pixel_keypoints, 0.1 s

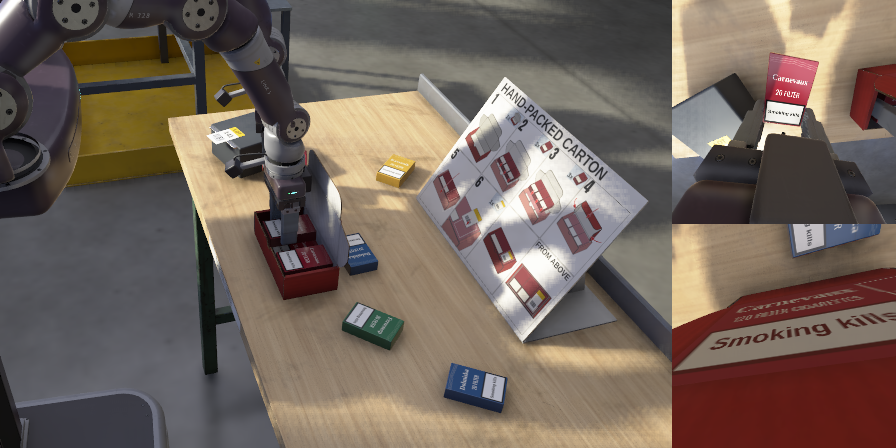R -97 4 1316, -6 79 61, 34 59 -73, 58. L -130 -142 1440, -3 79 61, 3 61 -79, 54. Base. Camera 858, 7 -79 -61

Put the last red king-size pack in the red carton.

R448419499440480502454523496 L433313500434407502435380498 B500500500
